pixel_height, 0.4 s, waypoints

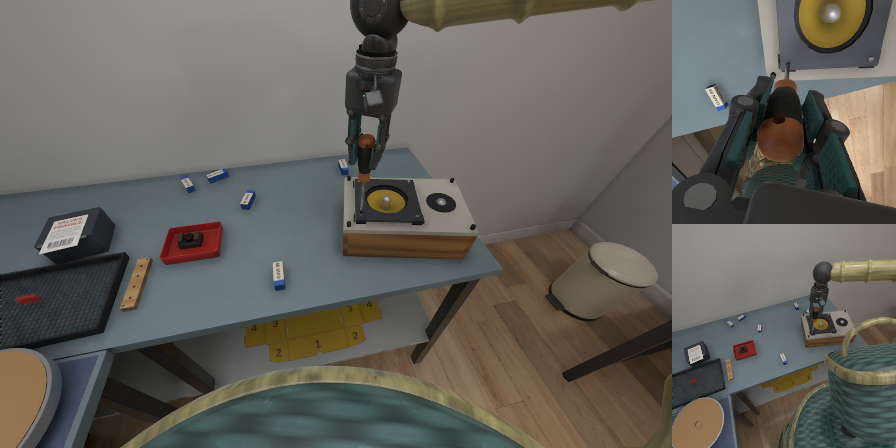R 59 280 466, -1 100 -1, 93 1 -38, 30. Base. Head 3 46. Camera 568, 0 72 70, 100 0 0

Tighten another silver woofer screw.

R365153286499597499470 B500500500
